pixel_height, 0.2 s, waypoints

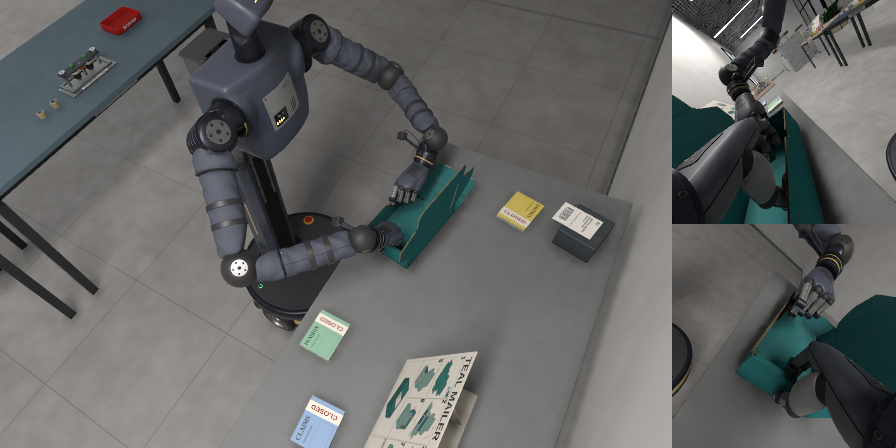R 30 1216 756, 4 100 3, 64 -5 77, 3, tips 15 32 124, 20 50 124, 5 50 123, -10 44 55, -22 41 51. L 83 1199 899, -21 93 -28, 58 36 74, 27, tips 15 -18 106, 17 -76 107, 6 -43 74, -10 -40 66, -21 -39 60. Base. Camera 1255, -8 82 57, 100 10 0

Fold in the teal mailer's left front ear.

R383247024501501502497t504536484i499487494m500489493r500500501l500500500 L398202055501500501501t501500500i500500500m500500500l500500500
